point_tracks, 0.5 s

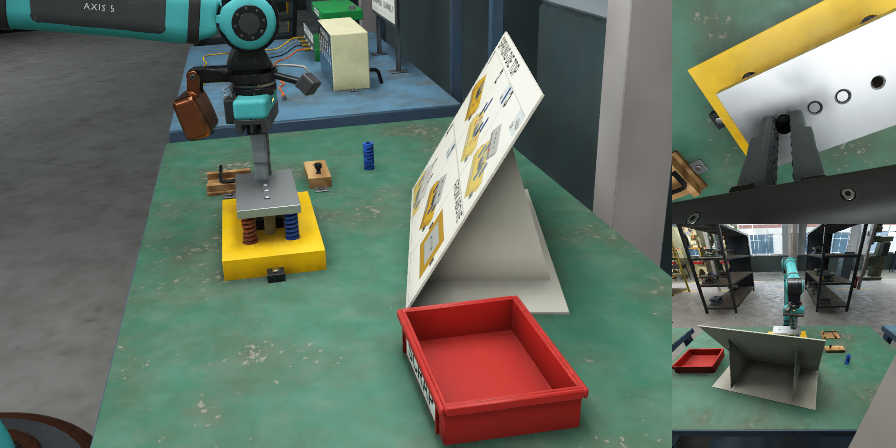R -110 -81 1168, 6 92 39, -7 39 -92, 12. Camera 465, -6 -92 -38
0: (254.1, 90.6, 1.121)
1: (263.7, 165.7, 1.182)
2: (260.4, 172.7, 1.153)

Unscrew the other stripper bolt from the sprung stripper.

0: (254.2, 90.8, 1.122)
1: (273.9, 165.1, 1.183)
2: (250.2, 173.6, 1.153)
